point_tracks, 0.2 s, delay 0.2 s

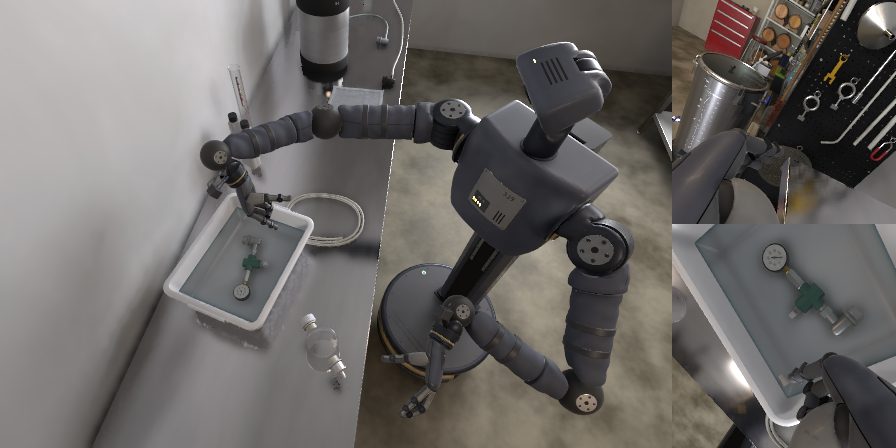R -149 -29 1019, 92 30 24, -38 63 67, 71, tips 15 -12 123, 15 106 124, 6 43 75, -10 40 67, -21 39 60. L 132 361 854, -89 42 20, -26 -81 53, 96, tips 15 12 123, 21 -106 124, 4 -106 125, -13 -107 122, -28 -104 102. Camera 1945, 1 -55 -83
0: (235.3, 198.0, 0.990)
1: (284.4, 200.5, 0.989)
2: (274.7, 222.9, 1.050)
3: (0.015, -0.012, 0.123)
4: (0.015, 0.106, 0.124)
5: (0.006, 0.043, 0.075)
6: (-0.010, 0.040, 0.067)
7: (-0.021, 0.039, 0.060)
10: (444.2, 365.5, 0.829)
11: (385.3, 358.0, 0.885)
12: (402.8, 411.3, 0.823)
13: (0.015, 0.012, 0.123)
14: (0.021, -0.106, 0.124)
15: (0.004, -0.106, 0.125)
16: (-0.013, -0.107, 0.122)
17: (-0.028, -0.104, 0.102)

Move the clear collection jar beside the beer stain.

0: (235.1, 198.0, 0.991)
1: (284.2, 200.5, 0.989)
2: (274.6, 222.8, 1.051)
6: (-0.010, 0.041, 0.067)
7: (-0.021, 0.039, 0.059)
10: (424.3, 333.5, 0.854)
11: (368.2, 328.1, 0.909)
12: (384.0, 377.7, 0.847)
